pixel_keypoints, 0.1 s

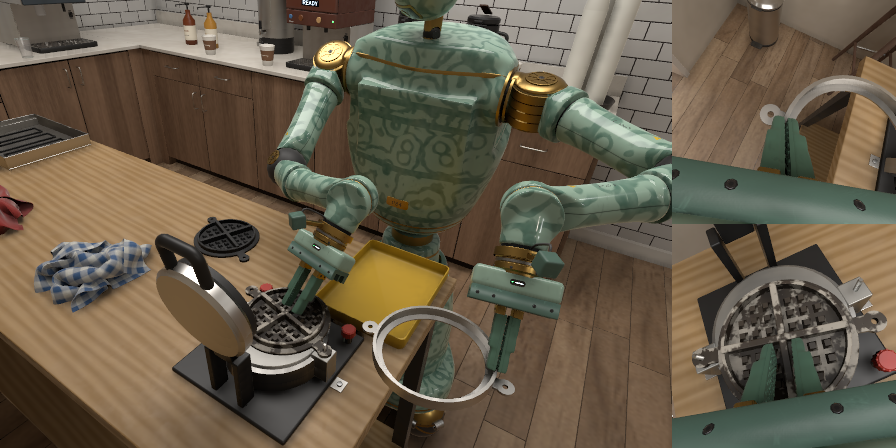R -73 139 745, -49 87 1, -70 -41 58, 18. L 216 184 565, -26 96 -11, -94 -22 27, 2. Base. Camera 604, 4 -85 -53

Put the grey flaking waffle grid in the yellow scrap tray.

R491529501 L678573500653699499666706501
